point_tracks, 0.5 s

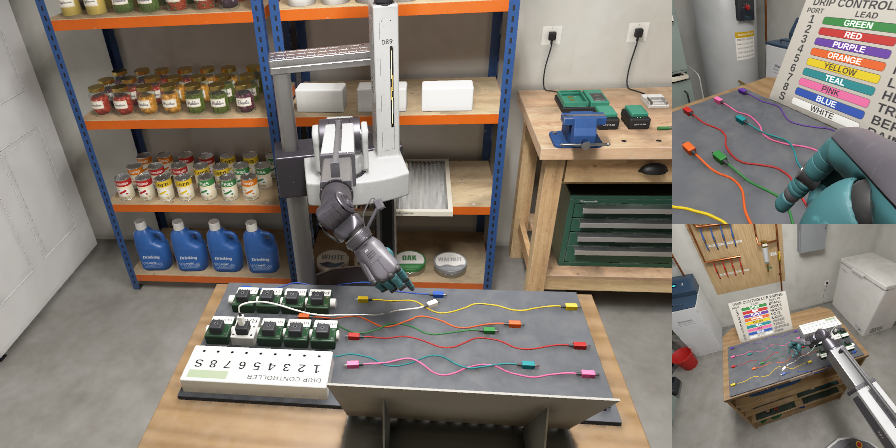R 163 132 1286, 61 57 55, 28 50 -82, 6, tips 15 30 122, 15 66 123, 6 36 87, -9 32 78, -18 32 70. Base. Camera 925, -7 -84 -54
0: (376.1, 252.2, 1.220)
1: (403.7, 277.1, 1.297)
2: (408.1, 283.7, 1.275)
3: (0.015, 0.030, 0.122)
4: (0.015, 0.066, 0.123)
5: (0.006, 0.036, 0.087)
6: (-0.009, 0.032, 0.078)
7: (-0.018, 0.032, 0.070)
base: (0.000, 0.000, 0.000)

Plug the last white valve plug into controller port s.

0: (394.9, 273.0, 1.255)
1: (418.2, 293.9, 1.339)
2: (424.0, 300.2, 1.319)
5: (0.006, 0.037, 0.087)
6: (-0.009, 0.031, 0.078)
7: (-0.018, 0.033, 0.071)
